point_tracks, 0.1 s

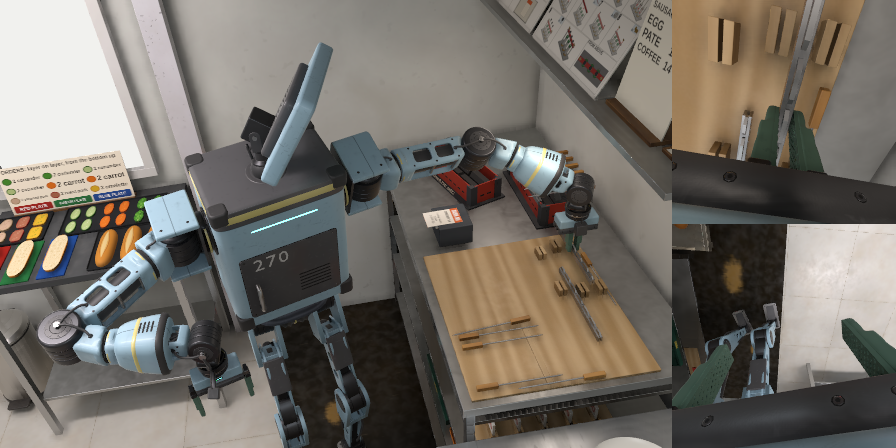R -260 418 1491, 12 78 61, -91 33 -24, 110. L 699 66 1856, 13 78 62, 99 -16 -1, 12. Base. Camera 1337, -12 -79 -61
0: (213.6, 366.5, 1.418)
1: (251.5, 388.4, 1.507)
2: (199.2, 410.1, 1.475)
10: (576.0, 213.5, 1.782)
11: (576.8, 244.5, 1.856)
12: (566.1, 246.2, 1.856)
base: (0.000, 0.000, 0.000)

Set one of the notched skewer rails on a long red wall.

0: (213.6, 366.6, 1.418)
1: (251.5, 388.4, 1.507)
2: (199.2, 410.1, 1.475)
10: (577.6, 202.7, 1.759)
11: (576.3, 234.9, 1.833)
12: (569.5, 235.9, 1.833)
